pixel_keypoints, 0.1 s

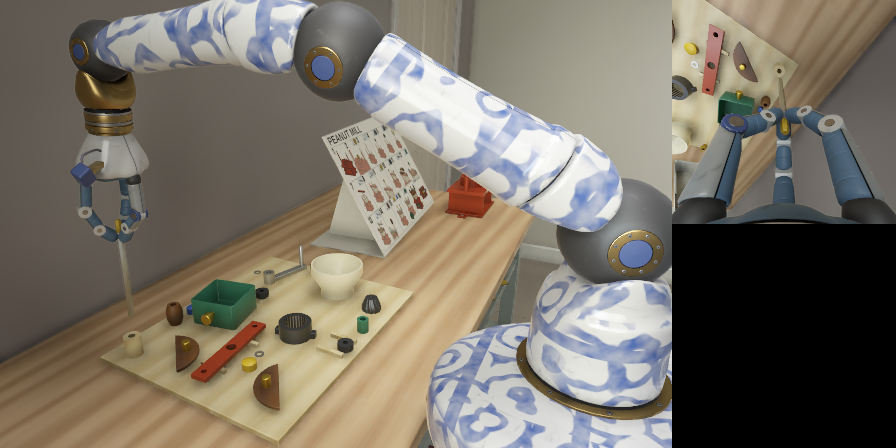R -317 11 724, -8 92 39, -87 -26 41, 3, tips 0 -9 146, 8 5 146, -8 4 146. Base. Camera 475, -2 -94 -35

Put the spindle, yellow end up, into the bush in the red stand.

R278390502292513500279506503t500514492i483489488m519489487 B500475500
